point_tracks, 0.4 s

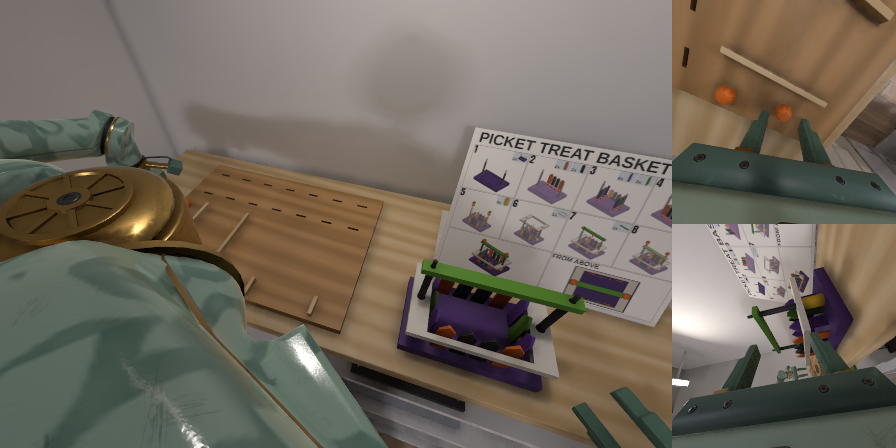R 349 239 379, -30 -69 66, 0 69 72, 70. L -411 -15 678, 0 69 72, -7 72 -69, 42. Base. Head 54 47. Camera 1371, 0 -69 -73
0: (708.9, 535.6, 0.300)
1: (628.8, 398.0, 0.346)
2: (582.1, 414.1, 0.411)
10: (133.1, 174.7, 0.592)
11: (152.0, 226.2, 0.657)
12: (164.9, 207.5, 0.700)
base: (0.000, 0.000, 0.000)
head: (0.938, 0.815)

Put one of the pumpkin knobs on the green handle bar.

0: (708.6, 535.5, 0.300)
1: (628.7, 398.1, 0.347)
2: (582.0, 414.2, 0.412)
10: (133.9, 175.8, 0.593)
11: (152.6, 227.1, 0.658)
12: (165.4, 208.4, 0.701)
